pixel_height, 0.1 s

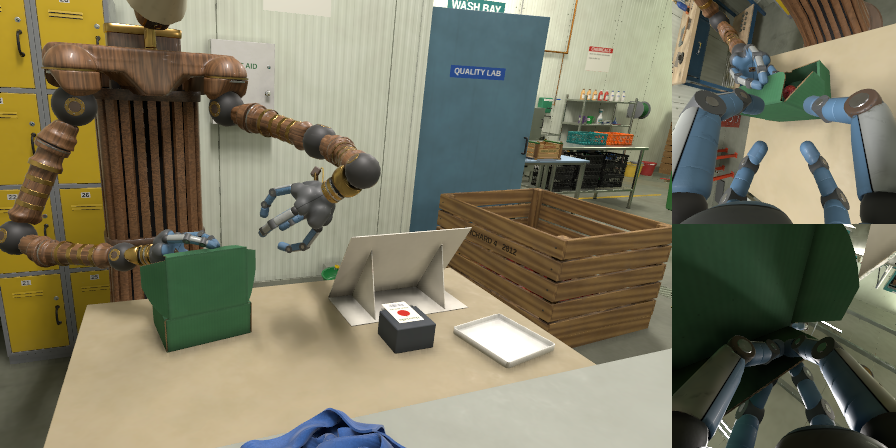R -308 442 1150, 95 -21 -23, 8 -53 84, 4, tips 0 -10 178, 10 0 177, -1 13 178, -11 2 178. L -137 362 1114, -74 62 27, 41 9 91, 72, tips 0 46 179, 46 0 179, 0 -46 179, -46 0 179. Base. Camera 682, 2 29 96, 100 -5 0

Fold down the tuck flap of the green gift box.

R212254226484500492496t499520487i473501480m503467475r532496477 L274228320t500500500i500500500m500500500r500500500 B500500500
